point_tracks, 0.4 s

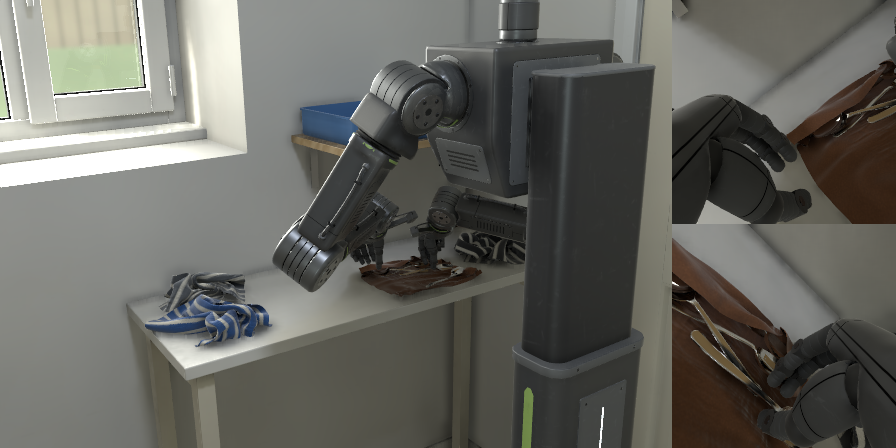R 228 92 1736, 13 92 38, -26 -34 90, 18, tips 13 24 105, 20 54 105, 5 55 105, -8 34 56, -18 33 50. L 88 84 1627, 18 86 47, 38 38 -84, 23, tips 12 -21 104, 18 -57 105, 4 -58 105, -11 -58 102, -24 -59 92. Base. Camera 1420, -3 -96 -29
0: (425.6, 215.3, 1.690)
1: (432.7, 264.3, 1.719)
2: (426.7, 258.3, 1.753)
3: (0.013, 0.024, 0.105)
4: (0.020, 0.054, 0.105)
5: (0.005, 0.055, 0.105)
6: (-0.008, 0.034, 0.056)
7: (-0.018, 0.033, 0.050)
10: (365.7, 214.1, 1.570)
11: (378.2, 264.5, 1.609)
12: (369.9, 256.3, 1.645)
13: (0.012, -0.021, 0.104)
14: (0.018, -0.057, 0.105)
15: (0.004, -0.058, 0.105)
16: (-0.011, -0.058, 0.102)
17: (-0.024, -0.059, 0.092)
base: (0.000, 0.000, 0.000)

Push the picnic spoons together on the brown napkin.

0: (425.4, 218.5, 1.693)
1: (432.4, 267.3, 1.722)
2: (426.4, 261.3, 1.756)
6: (-0.008, 0.034, 0.055)
7: (-0.018, 0.033, 0.049)
10: (366.0, 214.0, 1.570)
11: (378.5, 264.4, 1.609)
12: (370.3, 256.3, 1.645)
16: (-0.011, -0.059, 0.102)
17: (-0.024, -0.060, 0.092)
